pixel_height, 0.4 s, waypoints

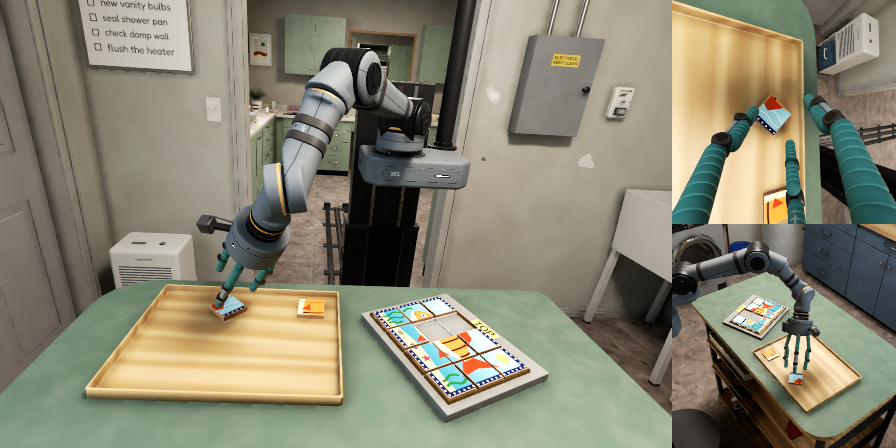R -188 404 646, -41 82 39, -62 -57 55, 76. Base. Camera 475, 2 37 93, 100 -6 0

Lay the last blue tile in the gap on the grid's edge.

R226289056500502501500
